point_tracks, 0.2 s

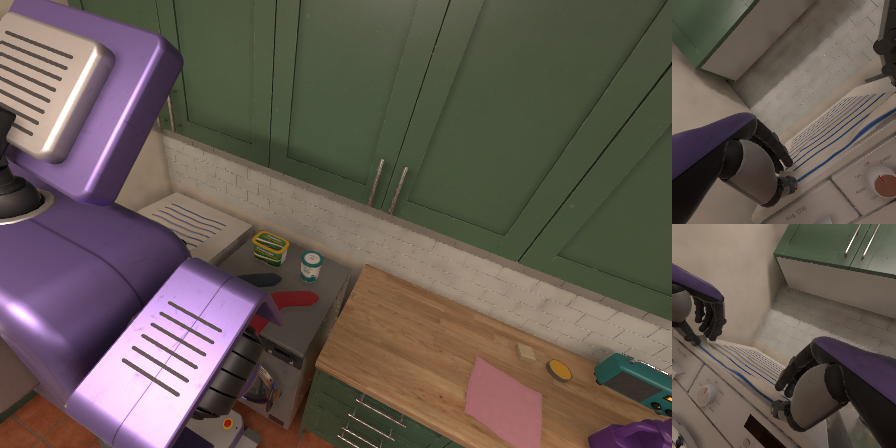R -826 199 1306, -31 22 93, 15 -95 28, 22, tips 26 59 217, 37 107 219, 7 107 219, -22 107 212, -48 111 191. L -1118 78 1378, 1 30 95, -38 88 -27, 21, tips 26 -60 217, 36 -107 219, 7 -107 219, -22 -107 213, -48 -111 191. Camera 1105, 18 -79 -58
0: (148.2, 263.8, 1.195)
1: (154.6, 270.6, 1.300)
2: (157.6, 261.6, 1.312)
3: (0.026, 0.059, 0.217)
4: (0.037, 0.107, 0.219)
5: (0.007, 0.107, 0.219)
6: (-0.022, 0.107, 0.212)
7: (-0.048, 0.111, 0.191)
10: (84.4, 232.3, 1.263)
11: (102.9, 242.7, 1.372)
12: (108.0, 235.2, 1.383)
13: (0.026, -0.060, 0.217)
14: (0.036, -0.107, 0.219)
15: (0.007, -0.107, 0.219)
16: (-0.022, -0.107, 0.213)
17: (-0.048, -0.111, 0.191)

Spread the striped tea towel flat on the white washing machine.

0: (148.2, 263.8, 1.195)
1: (154.5, 270.9, 1.300)
2: (157.7, 261.3, 1.312)
3: (0.026, 0.056, 0.218)
4: (0.037, 0.107, 0.220)
6: (-0.022, 0.108, 0.212)
10: (84.5, 232.7, 1.263)
11: (102.7, 243.6, 1.372)
12: (108.4, 235.2, 1.384)
13: (0.026, -0.055, 0.218)
14: (0.037, -0.108, 0.219)
